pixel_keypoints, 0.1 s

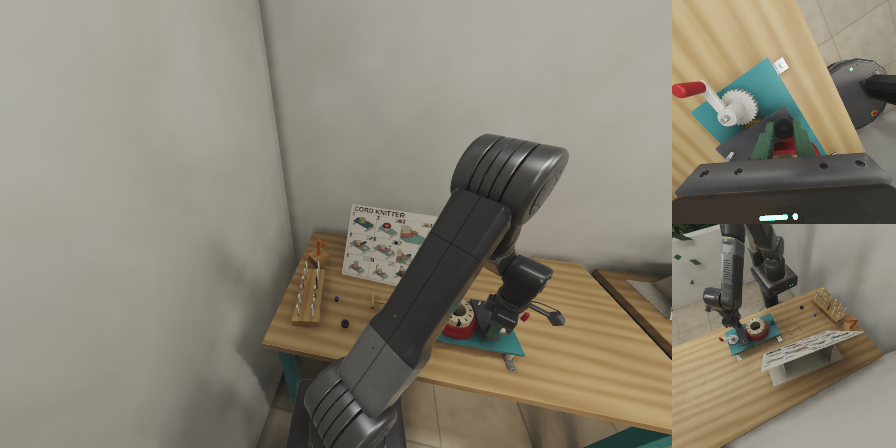R 452 306 665, 1 82 57, -62 45 -64, 25. Base. Camera 1562, 0 -82 -57

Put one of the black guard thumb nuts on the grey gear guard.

R671617499656653484652658517 B500500500
